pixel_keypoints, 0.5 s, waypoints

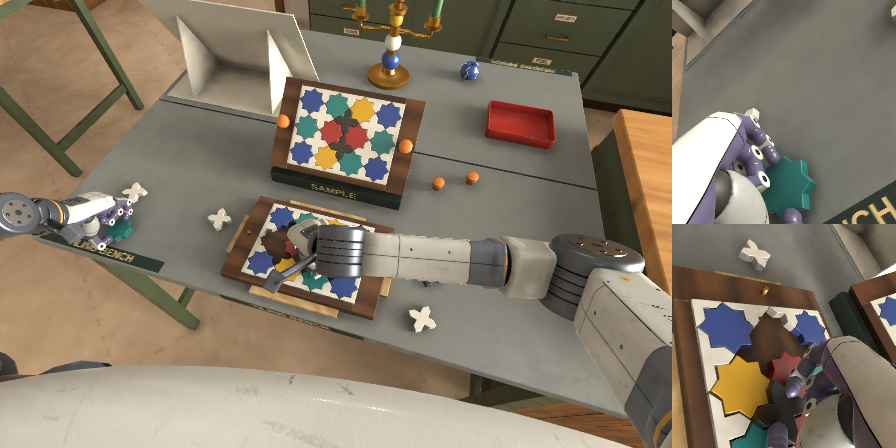R -59 74 674, 0 54 84, -51 -72 47, 15, tips 17 25 108, 18 66 108, 6 45 63, -10 43 56, -22 42 51. L -483 15 737, 0 54 84, -30 80 -51, 26, tips 16 -18 107, 16 -75 108, 6 -43 74, -10 -40 66, -21 -39 60. Head 8 57. Camera 631, 0 -54 -84

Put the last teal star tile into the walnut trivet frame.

R465506500475565498465541502t500498500i499504500m500499506r500497505l501498503 L251459500280516505289500495t501483495i503517494m500500498r500500497l500500498 E499500
